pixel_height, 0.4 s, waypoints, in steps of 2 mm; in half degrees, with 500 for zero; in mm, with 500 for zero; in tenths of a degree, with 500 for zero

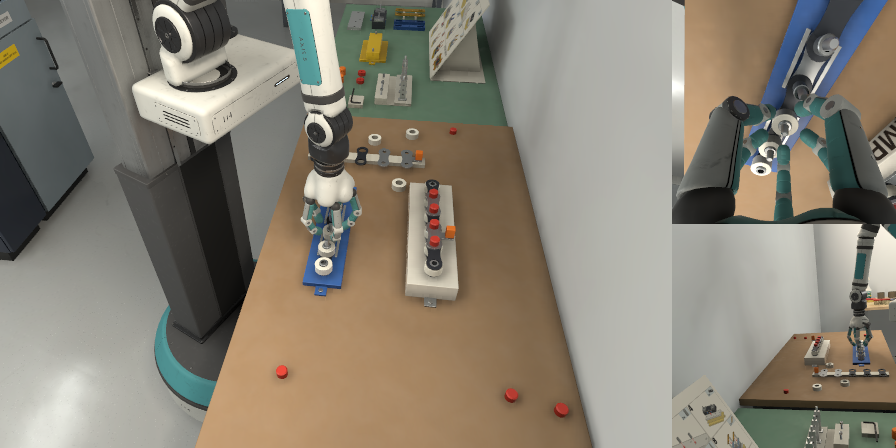R -16 718 756, 0 100 0, 79 0 -62, 47, tips 0 -29 146, 33 -11 146, 17 24 146, -21 29 146, -28 -9 146. Base. Camera 1620, 0 69 72, 100 0 0

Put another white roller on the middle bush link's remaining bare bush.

R334201468500500500501t500498500i498500501m501501500r503497500l498499500 B500500500
